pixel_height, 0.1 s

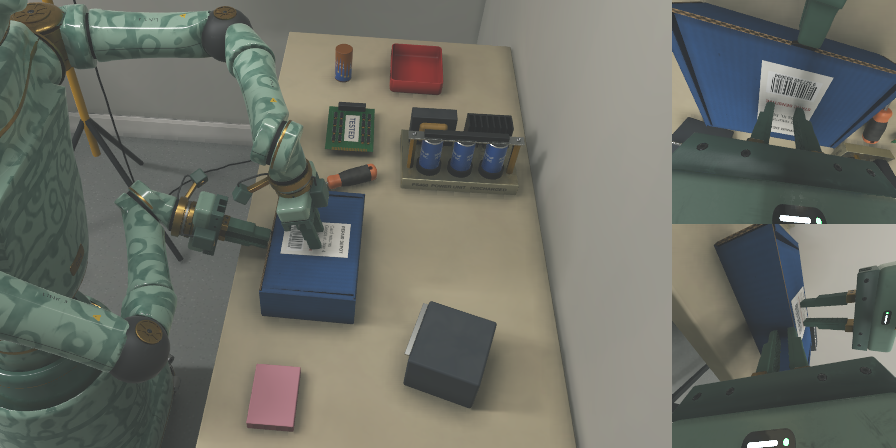R -104 893 761, 96 26 -8, 26 -97 -3, 12. L -12 868 749, 28 96 -3, 9 0 100, 27. Base. Camera 951, 2 75 67, 100 -3 0

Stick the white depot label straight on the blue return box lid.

R263237057500500500499 L297233078500500502501
